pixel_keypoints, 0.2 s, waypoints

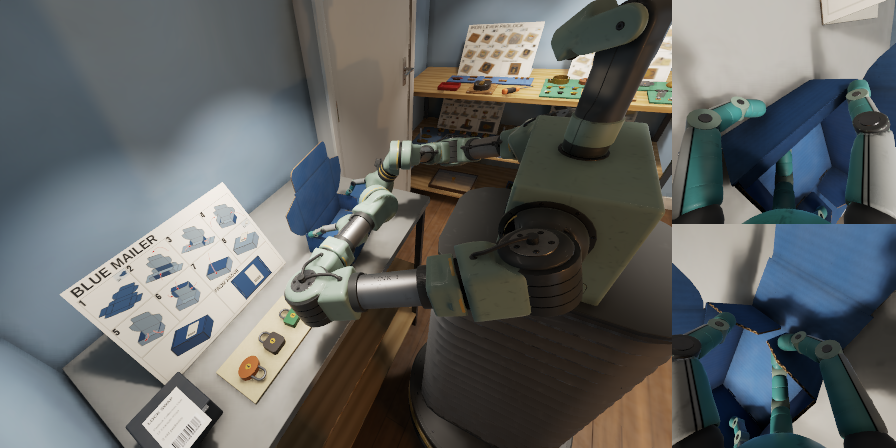R 98 -69 1038, -36 54 76, 81 58 -3, 39, tips 0 -67 146, 8 -4 142, -6 -4 141. L 1 70 909, -43 50 75, -86 -48 -17, 64, tips 0 84 147, 32 -12 142, 2 1 137. Base. Camera 677, -13 -75 -65

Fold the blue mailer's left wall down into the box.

R544436503522465503532476503t500504501i488501494m512500494 L518503499490524503510541497t500485505i500500500m507502495 B500500500
